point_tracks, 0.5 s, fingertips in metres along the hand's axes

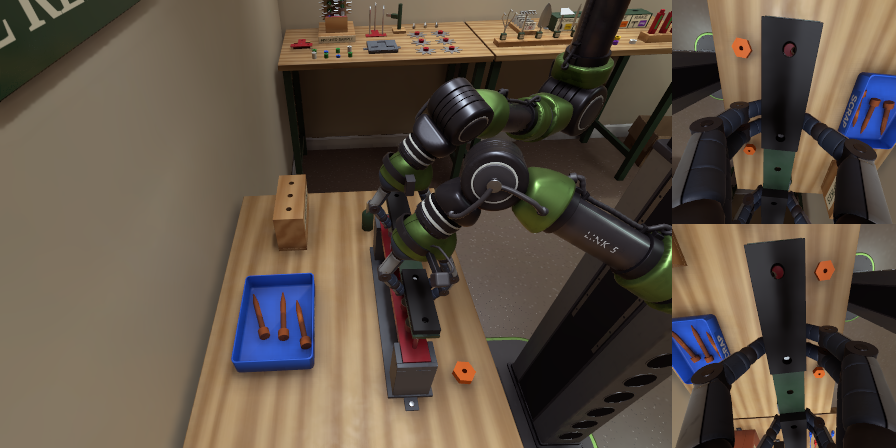R 124 -5 712, 4 72 70, 100 -5 -1, 33, tips 0 -24 144, 12 26 146, -12 26 146. L 128 103 600, 4 72 69, -100 5 1, 33, tips 0 24 144, 12 -26 147, -12 -26 146. Base. Camera 684, -3 -72 -69
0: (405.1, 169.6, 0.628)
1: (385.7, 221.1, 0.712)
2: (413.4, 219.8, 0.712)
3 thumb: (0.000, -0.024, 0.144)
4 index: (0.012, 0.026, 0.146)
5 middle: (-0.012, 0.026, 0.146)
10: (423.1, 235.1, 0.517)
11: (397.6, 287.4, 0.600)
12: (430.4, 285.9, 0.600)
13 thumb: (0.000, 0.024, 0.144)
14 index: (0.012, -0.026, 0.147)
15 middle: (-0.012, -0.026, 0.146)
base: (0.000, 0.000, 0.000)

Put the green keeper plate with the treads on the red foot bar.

0: (401.9, 173.6, 0.634)
1: (386.3, 224.0, 0.718)
2: (406.2, 223.1, 0.717)
3 thumb: (0.000, 0.006, 0.130)
4 index: (0.012, -0.001, 0.136)
5 middle: (-0.012, -0.001, 0.136)
10: (418.5, 239.5, 0.523)
11: (397.8, 290.5, 0.606)
12: (421.4, 289.5, 0.606)
13 thumb: (0.000, -0.005, 0.131)
14 index: (0.012, 0.002, 0.137)
15 middle: (-0.012, 0.002, 0.136)
base: (0.000, 0.000, 0.001)
